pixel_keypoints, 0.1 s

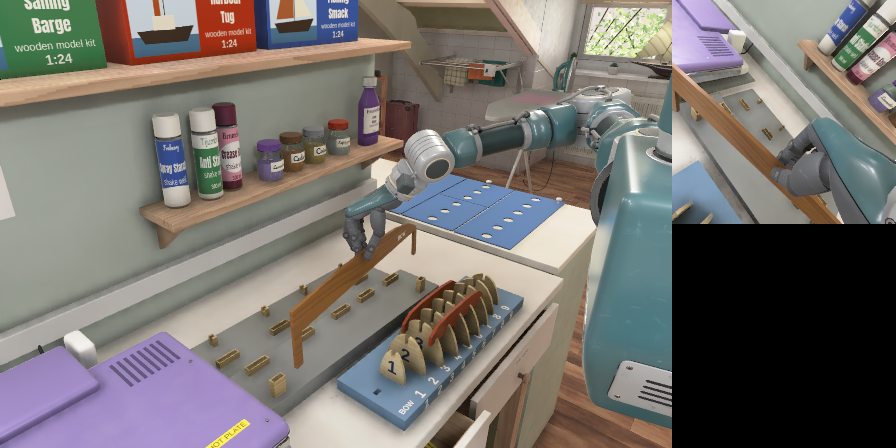R 52 54 953, -3 94 35, -94 -14 30, 0, tips 17 38 125, 20 55 127, 4 52 124, -12 48 122, -29 59 109. Base. Camera 686, 0 -91 -42

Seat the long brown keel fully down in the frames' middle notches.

R534450504538541503525538501t499524490i500490496m500497499r501497498l500499500 B500500500
